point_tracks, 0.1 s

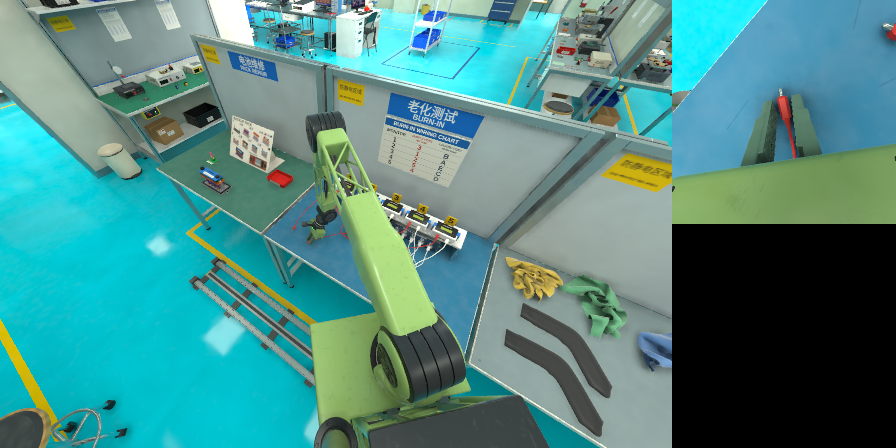R -157 106 1293, -45 71 55, -44 -71 55, 21. Base. Head -10 52. Camera 1088, 0 -62 -79
0: (316.2, 226.9, 1.227)
1: (309.0, 244.1, 1.281)
2: (306.4, 238.7, 1.304)
base: (0.000, 0.000, 0.000)
head: (-0.173, 0.907)

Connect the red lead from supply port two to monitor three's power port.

0: (316.2, 226.9, 1.227)
1: (308.4, 242.7, 1.287)
2: (307.1, 240.1, 1.298)
